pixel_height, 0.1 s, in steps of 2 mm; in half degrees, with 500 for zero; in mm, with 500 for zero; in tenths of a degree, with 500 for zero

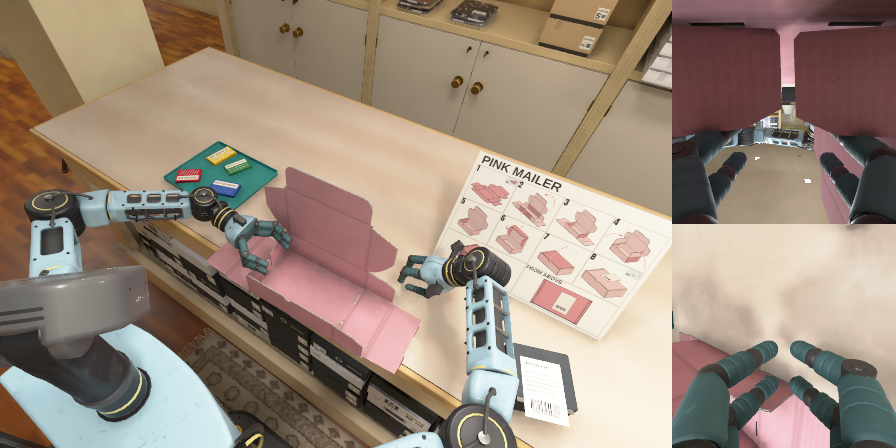R 193 743 483, -46 78 42, 72 61 -34, 10, tips 19 -13 131, 19 13 131, -19 12 131, -19 -13 131. L -133 711 524, 83 23 -52, 53 -1 85, 70, tips 19 43 131, 19 -43 131, -19 -43 131, -19 42 131. Base. Camera 1701, 2 75 66, 100 -2 0

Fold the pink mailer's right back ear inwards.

R409276478500500500500t500499500i500500500m500500500 L274254491498500499505t501502500i500497500m500500500r500500500 B500500500
